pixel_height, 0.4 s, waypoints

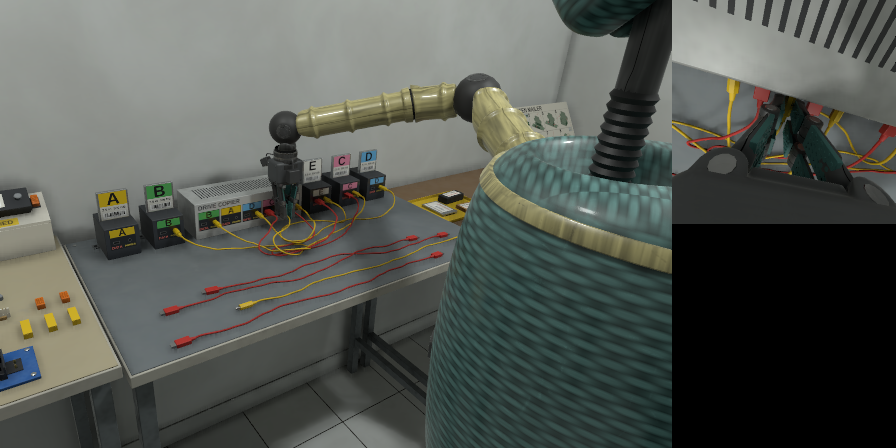R -111 545 1275, 0 100 0, 81 0 59, 11. Base. Camera 598, 2 41 91, 100 -6 0

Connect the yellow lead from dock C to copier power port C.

R282208053500500500489
